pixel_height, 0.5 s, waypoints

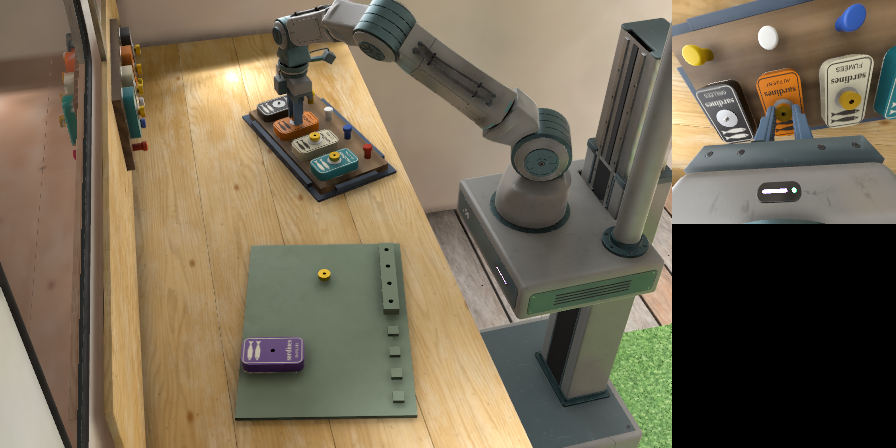R -107 1106 1646, -1 100 0, 42 0 -91, 22. Base. Camera 1174, -1 66 75, 100 1 0

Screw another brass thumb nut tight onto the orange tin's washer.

R295116067498635499496 B500500500
